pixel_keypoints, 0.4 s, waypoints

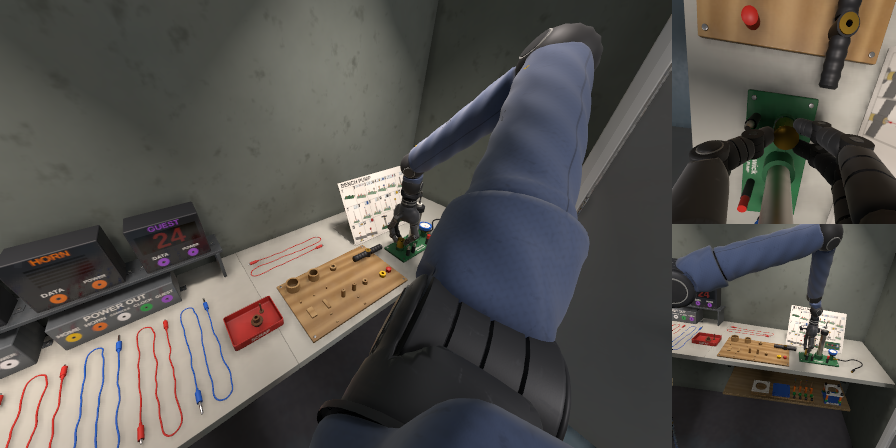R 292 68 1059, 0 83 56, -65 -43 63, 22, tips 0 -23 176, 15 21 177, -15 22 177. Base. Head -57 33. Camera 701, 0 -83 -55

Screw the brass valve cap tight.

R569487499566524502563519496t500522490i500482493m500483494 B500500500
